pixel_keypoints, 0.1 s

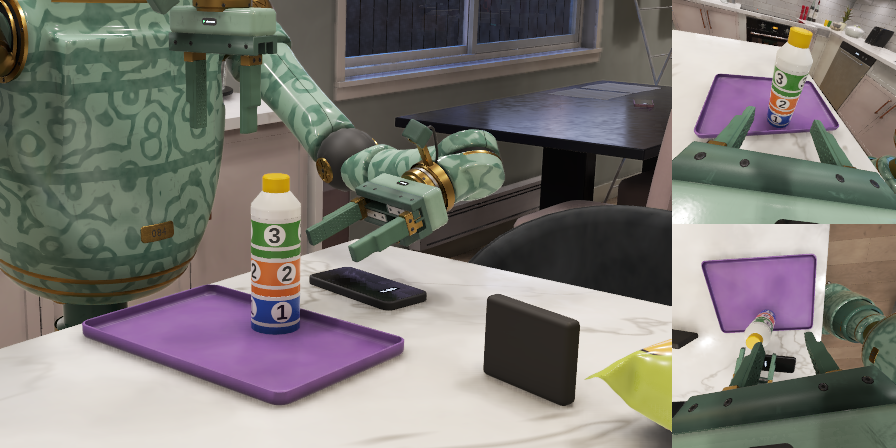R -124 -115 1227, -2 97 23, -87 -13 48, 56. L 3 20 1291, -78 44 -44, -56 -20 80, 78. Camera 421, 2 -97 -24

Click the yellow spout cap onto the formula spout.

R364168503394338503337330503 L594435506494489506542513507
